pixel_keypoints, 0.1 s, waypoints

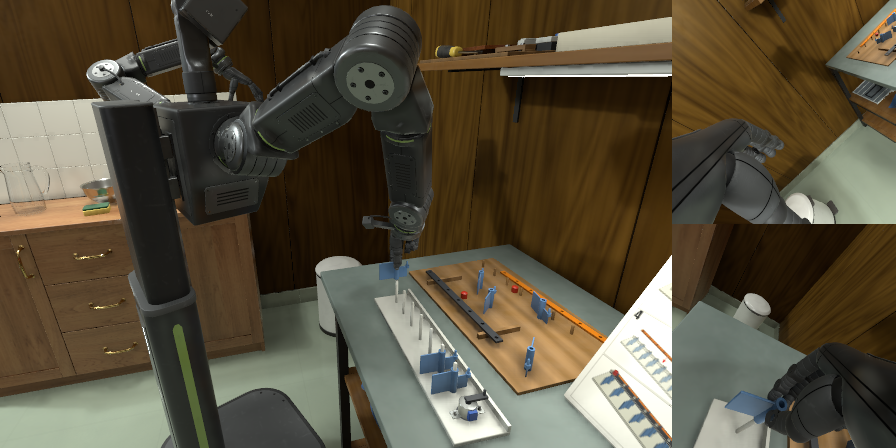R 136 86 855, -1 92 39, 13 -38 91, 6, tips 13 29 104, 20 47 106, 6 48 105, -8 34 53, -18 33 48. L -294 -386 1236, 4 93 36, -98 10 -15, 81, tips 13 10 103, 18 -89 104, 3 -90 105, -11 -90 102, -24 -88 86. Camera 1310, -4 -93 -36

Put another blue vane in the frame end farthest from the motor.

R564482502560559505560554498t501503500i499498499m500500499r500500500l500500500 L404261500t500500500
